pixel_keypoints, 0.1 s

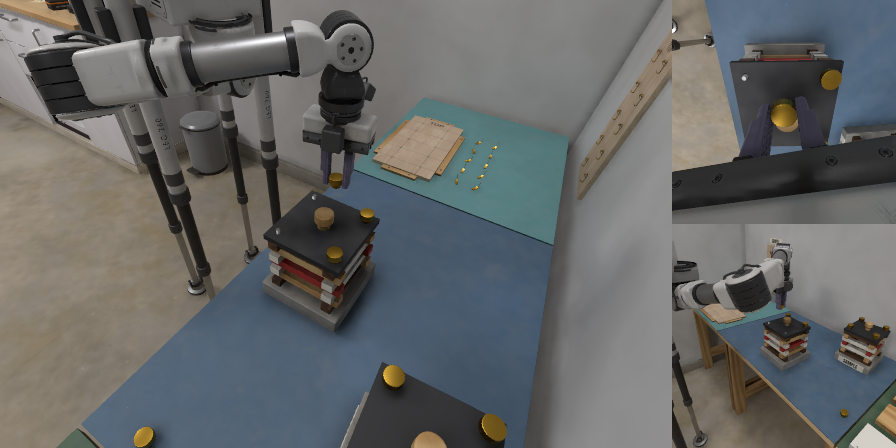R 1 -83 601, -5 73 68, 95 25 -19, 26. Base. Camera 613, 6 -72 -69

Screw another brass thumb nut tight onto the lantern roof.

R482346550471431539492436550 B500500500
